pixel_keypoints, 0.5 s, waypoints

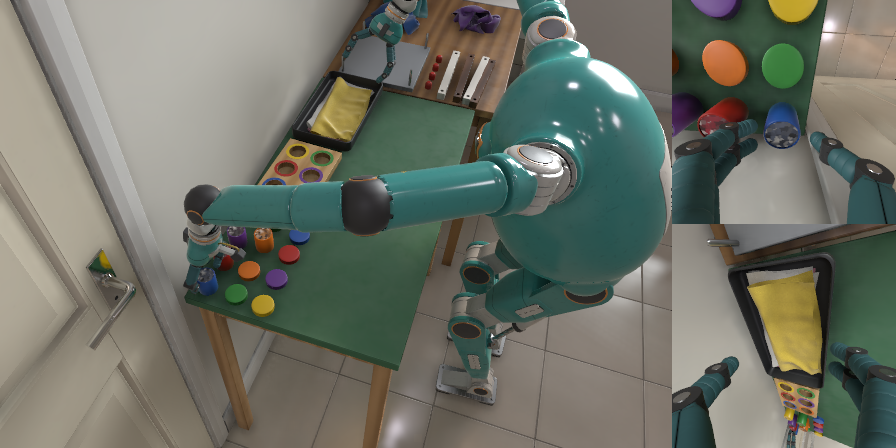R 79 -439 1525, -49 68 54, 82 58 1, 100, tips 0 -59 146, 12 58 147, -12 57 147. L -277 104 1158, -20 59 78, -33 71 -62, 57, tips 0 38 146, 12 -37 146, -12 -37 147. Base. Camera 1009, 1 -65 -76

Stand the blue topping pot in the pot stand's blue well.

R551205499509242500546282500t500500500i500500500m500500500 L369533512360603511378557513t500500500i500500500m500500500 B500500500
